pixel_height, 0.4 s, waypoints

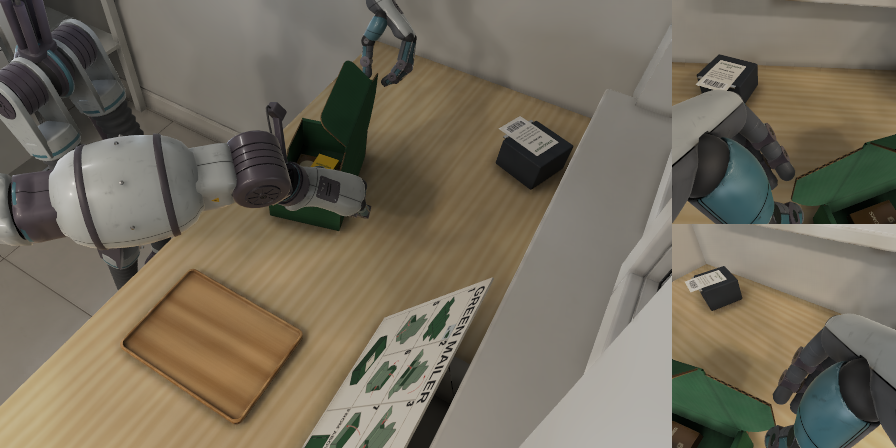R 14 741 659, -4 83 55, 98 15 -16, 24, tips 21 36 153, 30 80 155, 6 81 155. L 111 744 1029, -31 83 -47, -93 -16 34, 24, tips 22 -36 153, 29 -80 155, 6 -81 154. Base. Camera 928, 2 78 63, 100 -2 0

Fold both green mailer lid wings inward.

R337186187500500501501t500500500i500500500m500500500 L375081185500501500501t500501501i500500500m500500500 B500500500
